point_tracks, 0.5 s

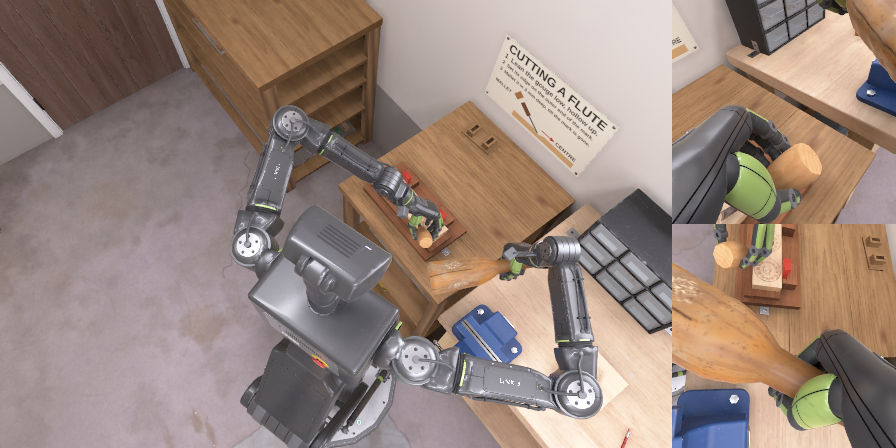R 439 135 1262, -11 75 65, -13 -66 74, 0, tips 14 46 120, 21 47 124, 4 44 123, -12 47 122, -27 47 108. L 256 34 1397, 8 76 64, -99 13 -3, 32, tips 10 -20 124, 21 -67 126, 5 -67 125, -12 -66 121, -27 -62 109. Base. Camera 2278, -2 -42 -91
0: (520.7, 241.7, 1.183)
1: (505.7, 278.1, 1.254)
2: (502.7, 272.3, 1.269)
3: (0.014, 0.046, 0.120)
4: (0.021, 0.047, 0.124)
5: (0.004, 0.044, 0.123)
6: (-0.012, 0.047, 0.122)
7: (-0.027, 0.047, 0.108)
10: (426.0, 201.9, 1.320)
11: (415.3, 236.2, 1.396)
12: (433.2, 233.8, 1.397)
13: (0.010, -0.020, 0.124)
14: (0.021, -0.067, 0.126)
15: (0.005, -0.067, 0.125)
16: (-0.012, -0.066, 0.121)
17: (-0.027, -0.062, 0.109)
base: (0.000, 0.000, 0.000)

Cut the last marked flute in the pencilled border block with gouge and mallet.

0: (521.6, 241.4, 1.182)
1: (505.7, 277.7, 1.253)
2: (502.7, 272.0, 1.267)
3: (0.025, 0.079, 0.100)
4: (0.016, 0.010, 0.098)
5: (0.005, 0.034, 0.117)
7: (-0.027, 0.046, 0.109)
10: (425.8, 202.4, 1.323)
11: (417.9, 236.4, 1.399)
12: (430.5, 234.5, 1.401)
13: (0.015, -0.059, 0.110)
14: (0.020, -0.044, 0.117)
15: (0.004, -0.057, 0.122)
16: (-0.012, -0.060, 0.120)
17: (-0.027, -0.063, 0.109)
